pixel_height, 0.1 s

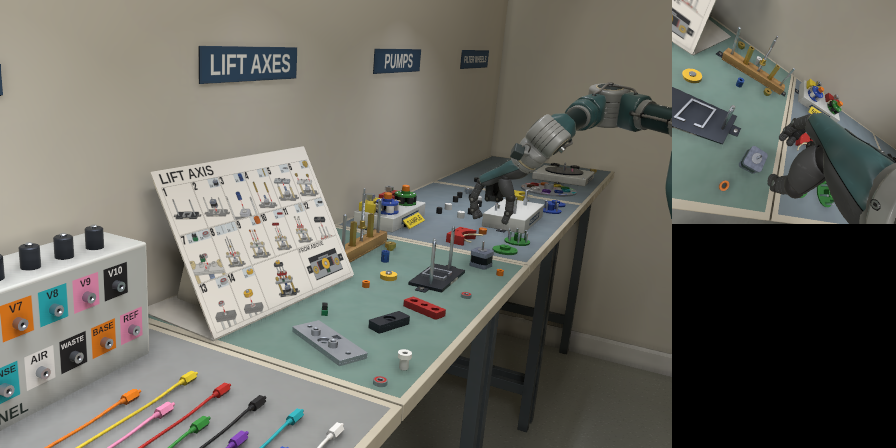R 376 384 1490, 1 100 0, -76 1 65, 54, tips 14 12 124, 24 81 125, 6 81 125, -10 40 66, -22 39 60. Base. Camera 504, 1 27 96, 100 -5 0

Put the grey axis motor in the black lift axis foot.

R486228090500499501501t500500500i500500500m500500500l501500500
